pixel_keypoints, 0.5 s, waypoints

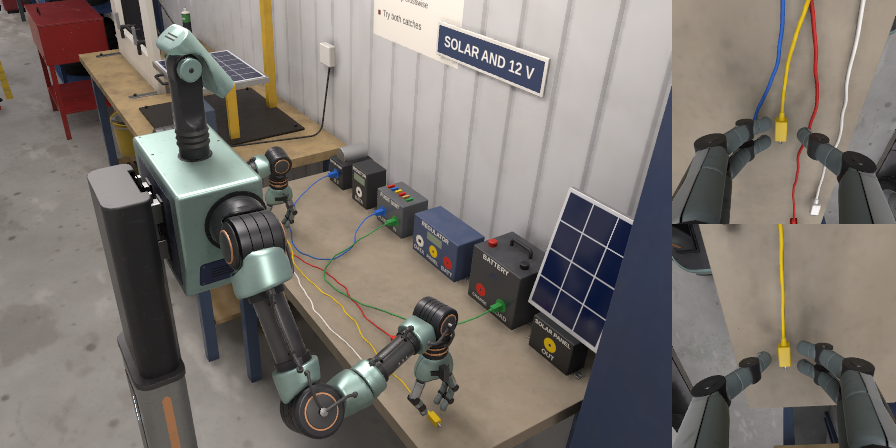R 212 399 1384, 4 89 46, 88 -25 41, 27, tips 0 -23 145, 12 22 146, -12 22 147. L -184 -1 2040, -4 81 58, -87 26 -42, 28, tips 0 23 146, 12 -21 146, -12 -22 147. Base. Camera 1964, -1 -85 -52

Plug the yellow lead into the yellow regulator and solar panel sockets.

R595717510587785511600776508t500507500i500494500m500493500 L442463506438511508448506505t500493499i500506500m500508499 B500500500
